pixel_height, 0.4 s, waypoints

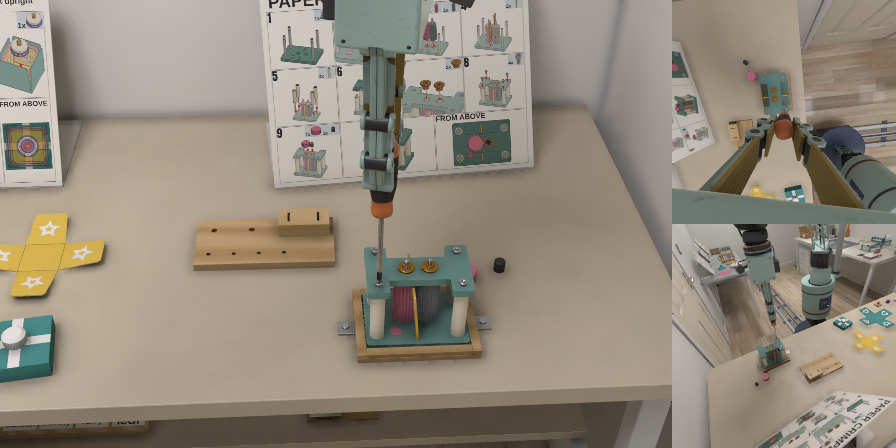R 48 580 823, 0 100 0, -21 0 -98, 31. Base. Camera 869, 0 63 77, 100 0 0

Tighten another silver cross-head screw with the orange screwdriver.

R379159289500423500490 B500500500
